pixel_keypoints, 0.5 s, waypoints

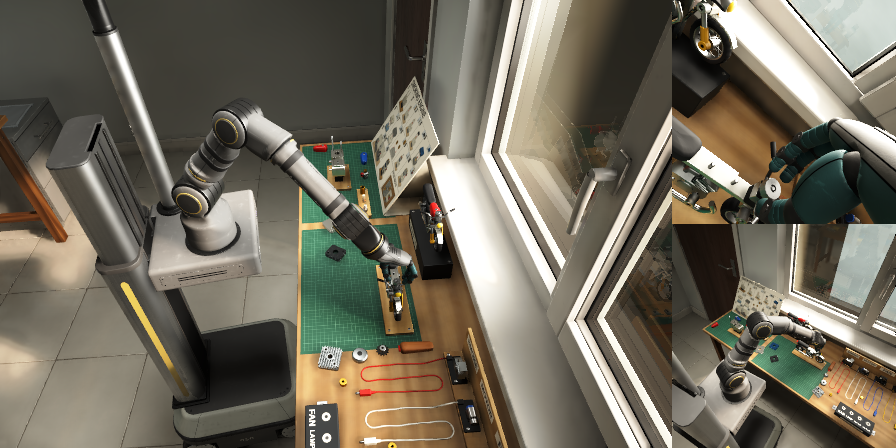R 145 129 1104, 4 74 68, 99 4 -10, 24, tips 12 21 104, 20 58 105, 5 58 105. Base. Camera 998, -5 -73 -68

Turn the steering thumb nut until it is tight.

R562528499556591483564570516t500500500i500500500m500500500 B500500500
